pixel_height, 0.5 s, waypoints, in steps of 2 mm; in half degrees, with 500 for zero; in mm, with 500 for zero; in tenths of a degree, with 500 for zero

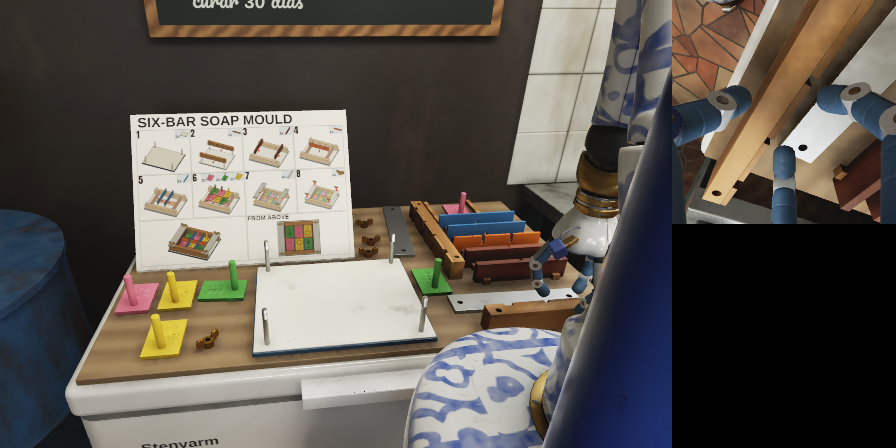R 373 420 573, -1 100 1, -13 -1 99, 51, tips 0 -33 146, 29 17 147, -29 17 146. Base. Camera 1336, 0 46 89, 100 -1 0

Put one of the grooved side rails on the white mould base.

R564301449500500500460t500521494i477486491m521487491 B500500500
